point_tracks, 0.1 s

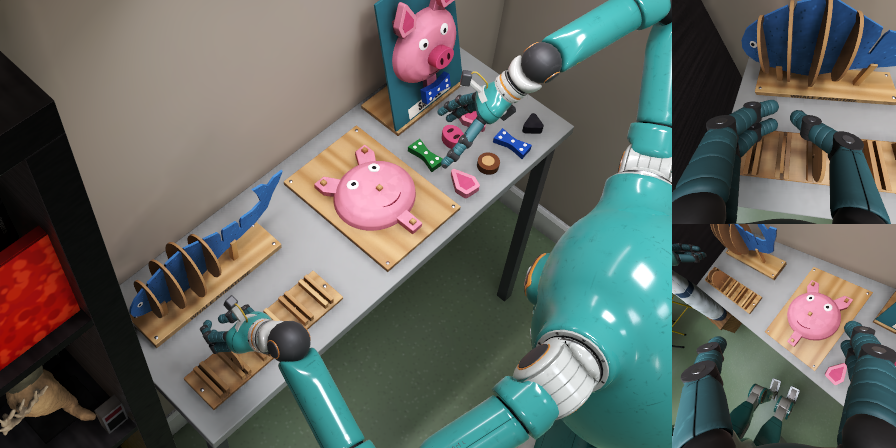R 216 -170 1913, -65 51 56, 8 -69 72, 126, tips 0 -75 146, 12 74 147, -12 74 147. L -220 188 1854, -60 -5 80, 66 -59 47, 13, tips 0 16 145, 12 -14 147, -12 -14 146. Base. Camera 1778, 0 -56 -83
0: (493.3, 98.7, 1.846)
1: (447.3, 159.3, 1.860)
2: (447.2, 112.1, 1.966)
3: (0.000, -0.075, 0.146)
4: (0.012, 0.074, 0.147)
5: (-0.012, 0.074, 0.147)
10: (251.7, 332.2, 1.758)
11: (223.6, 318.1, 1.862)
12: (211.1, 329.1, 1.847)
13: (0.000, 0.016, 0.145)
14: (0.012, -0.014, 0.147)
15: (-0.012, -0.014, 0.146)
base: (0.000, 0.000, 0.000)

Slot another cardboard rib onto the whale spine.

0: (493.4, 98.8, 1.845)
1: (447.3, 159.4, 1.860)
2: (447.3, 112.1, 1.966)
10: (271.0, 358.0, 1.766)
11: (241.0, 339.1, 1.867)
12: (228.3, 350.6, 1.852)
14: (0.012, -0.015, 0.147)
15: (-0.012, -0.015, 0.147)
